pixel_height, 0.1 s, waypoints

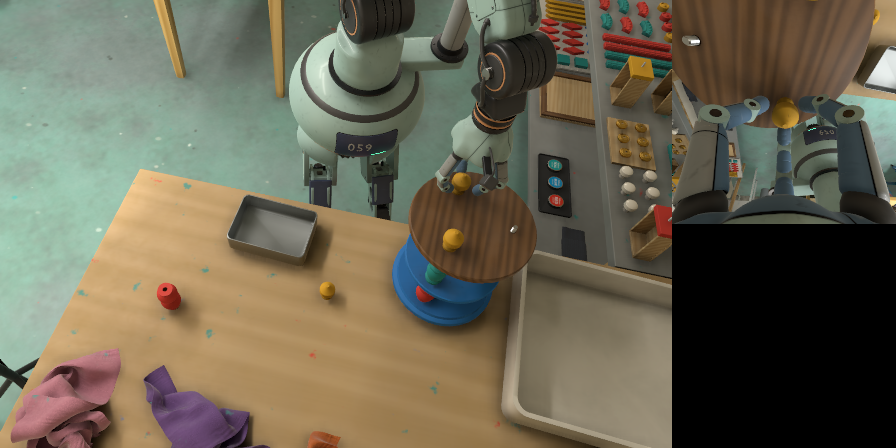R 260 681 513, 0 100 0, -83 0 56, 39, tips 0 -28 146, 24 14 146, -24 14 147. Base. Camera 962, 5 85 52, 100 -6 0

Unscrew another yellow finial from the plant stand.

R461179281500500500476t500507499i493496499m508496499 B499500500
